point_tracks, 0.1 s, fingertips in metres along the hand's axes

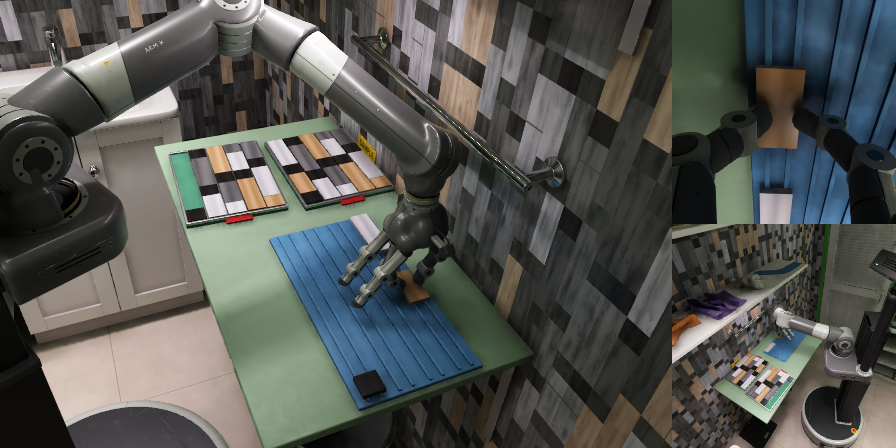R 140 102 1133, -3 79 62, -92 22 -33, 17, tips 0 -22 176, 30 120 161, 0 18 179, -30 121 160. Base. Camera 818, 3 -79 -62
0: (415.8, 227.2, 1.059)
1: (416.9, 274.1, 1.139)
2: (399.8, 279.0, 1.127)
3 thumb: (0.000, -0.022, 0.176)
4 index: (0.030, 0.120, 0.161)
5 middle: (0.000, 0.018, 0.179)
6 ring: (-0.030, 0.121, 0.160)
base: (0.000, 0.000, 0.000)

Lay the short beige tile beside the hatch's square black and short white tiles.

0: (415.9, 226.8, 1.058)
1: (413.6, 274.7, 1.136)
2: (403.4, 277.6, 1.129)
3 thumb: (0.000, -0.010, 0.171)
4 index: (0.030, 0.112, 0.167)
5 middle: (0.000, 0.000, 0.171)
6 ring: (-0.030, 0.113, 0.166)
